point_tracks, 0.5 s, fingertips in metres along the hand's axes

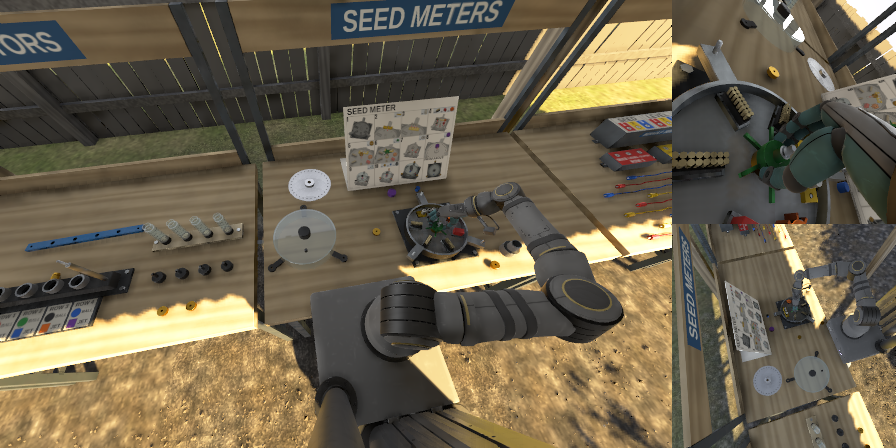R 346 4 763, -6 53 85, -94 -32 14, 29, tips 13 17 104, 19 59 105, 6 58 105. Base. Head -10 58. Camera 702, 0 -53 -85
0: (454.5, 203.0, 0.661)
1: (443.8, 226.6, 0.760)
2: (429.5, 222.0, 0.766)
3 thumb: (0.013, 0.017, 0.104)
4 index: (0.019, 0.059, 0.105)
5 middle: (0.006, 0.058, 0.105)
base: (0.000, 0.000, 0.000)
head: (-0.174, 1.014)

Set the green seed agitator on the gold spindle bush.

0: (454.4, 203.0, 0.662)
1: (444.3, 226.8, 0.760)
2: (429.0, 221.9, 0.767)
3 thumb: (0.013, 0.016, 0.104)
4 index: (0.019, 0.061, 0.105)
5 middle: (0.006, 0.060, 0.106)
